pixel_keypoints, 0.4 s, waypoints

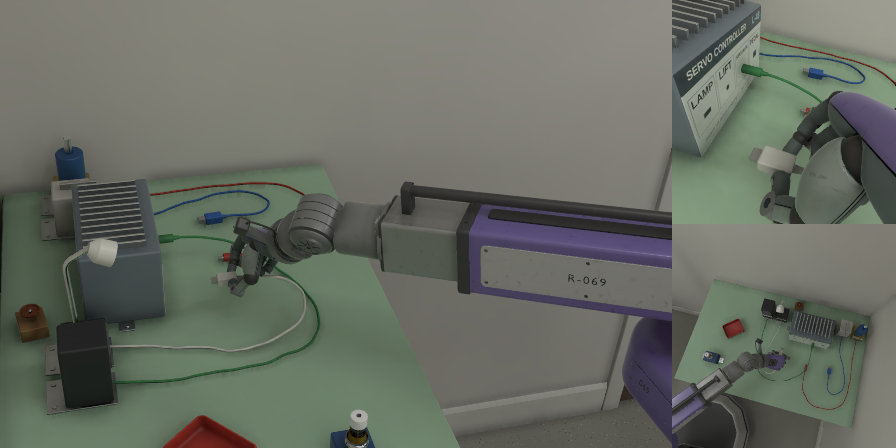R -160 91 1454, -50 77 38, -19 -53 82, 0, tips 18 33 104, 18 62 105, 7 32 72, -8 29 66, -17 31 58. Base. Camera 961, 5 -83 -56

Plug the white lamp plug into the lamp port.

R397480518362576517361565517t500503498i501495498m500500499r500500498l500500501 B500500500
